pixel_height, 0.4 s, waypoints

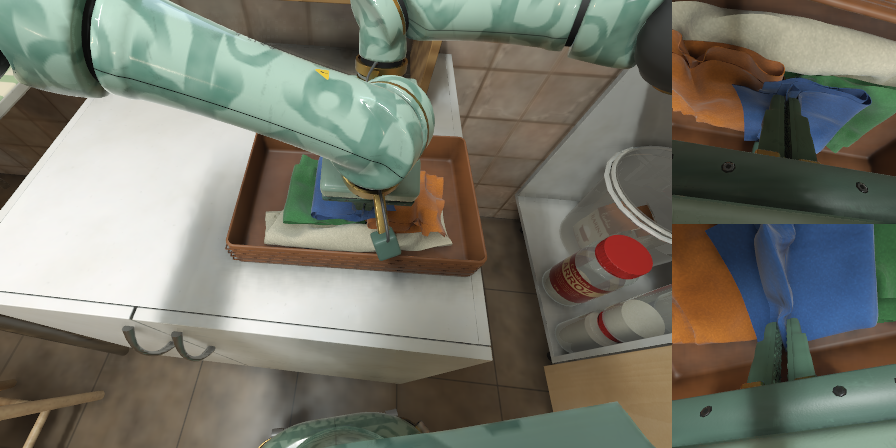R 58 392 361, -2 97 -23, -100 0 9, 8. L 42 382 258, 3 95 31, -100 0 9, 3. Base. Head -8 60. Camera 440, 0 87 50, 100 0 0

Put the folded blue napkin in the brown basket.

R366158037500499500498 L360205046500498500501 B500500500 E498500
